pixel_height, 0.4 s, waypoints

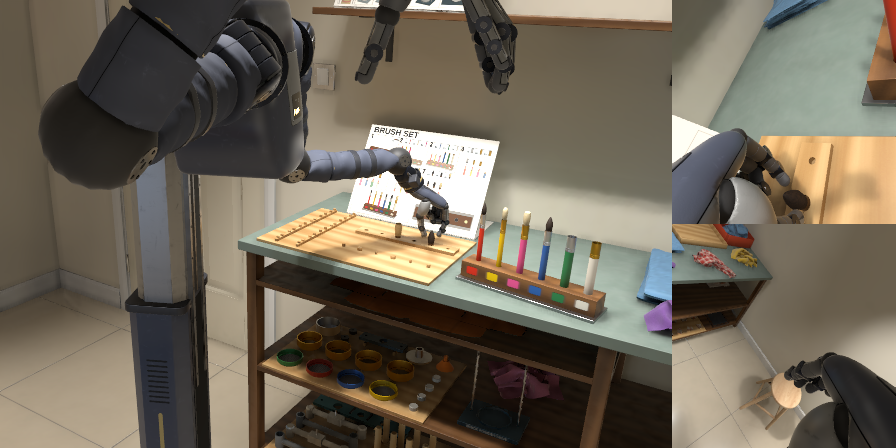R 88 62 599, 0 100 0, 100 0 -9, 96, tips 15 -12 123, 21 106 124, 4 106 125, -13 107 122, -28 104 102. L 281 589 1638, 0 100 -1, -99 0 -15, 14, tips 15 -26 124, 15 -67 125, 6 -44 74, -10 -40 66, -21 -39 59. Base. Camera 643, 1 33 94, 100 -3 0

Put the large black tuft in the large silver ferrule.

R428073582 L431235045501501500499t500499500i500500500m500500501r500500499l500500500 B500500500
